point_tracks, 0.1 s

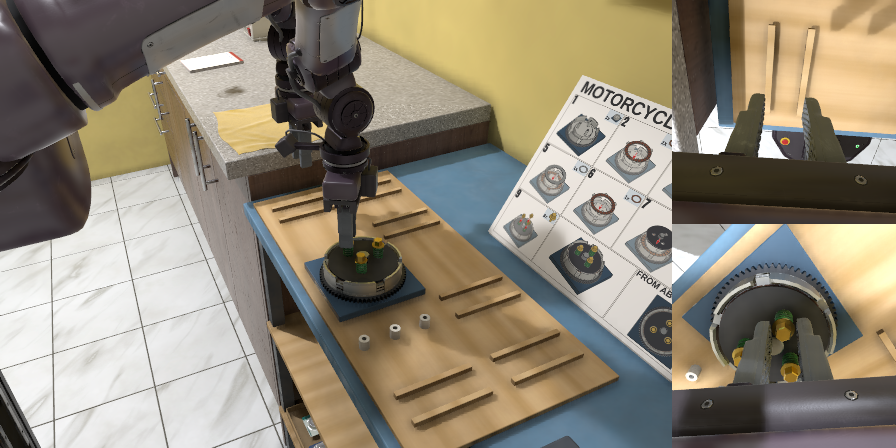R 18 16 864, 4 84 55, 17 -55 82, 20. L -62 -124 1026, 4 84 55, 40 49 -78, 30. Base. Camera 580, -4 -83 -55
0: (344.4, 163.7, 0.799)
1: (344.6, 240.8, 0.848)
2: (348.6, 226.3, 0.881)
10: (296.0, 91.6, 0.960)
11: (305.8, 160.5, 1.006)
12: (296.1, 149.7, 1.045)
base: (0.000, 0.000, 0.000)

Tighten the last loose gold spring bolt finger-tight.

0: (344.5, 163.6, 0.798)
1: (351.2, 240.3, 0.848)
2: (342.7, 226.7, 0.879)
